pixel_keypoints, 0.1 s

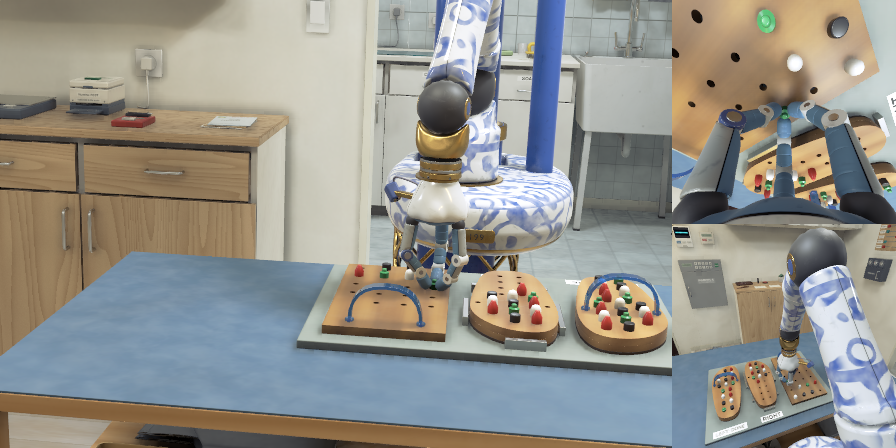R 143 80 1502, -3 97 23, 97 -3 25, 9, tips 0 -12 146, 12 7 146, -11 6 146. Base. Camera 1269, 3 -97 -24

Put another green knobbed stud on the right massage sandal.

R602446497591568498604566496t500506497i493495496m507496496 B500500500
